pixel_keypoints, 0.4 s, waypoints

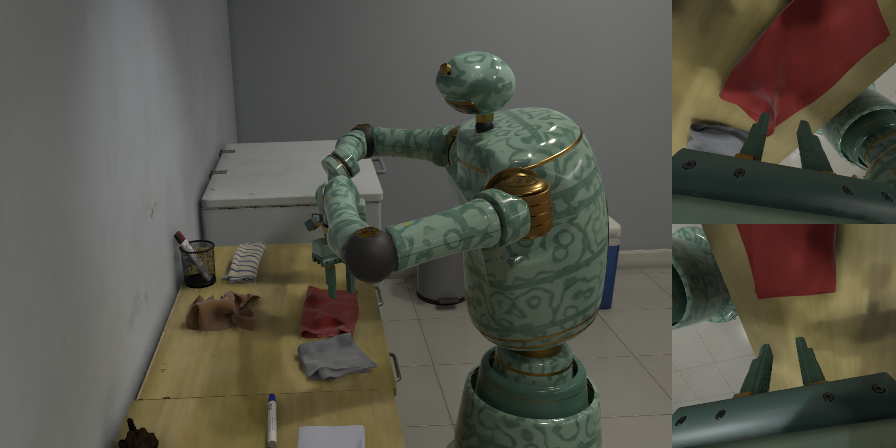R 18 60 1788, 3 94 34, -100 4 -1, 30. L 12 142 1572, 4 94 33, 86 -20 47, 35. Base. Camera 1482, -3 -94 -33

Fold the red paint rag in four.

R495459505506528505486529505 L498515512510585516491598507 B500500500
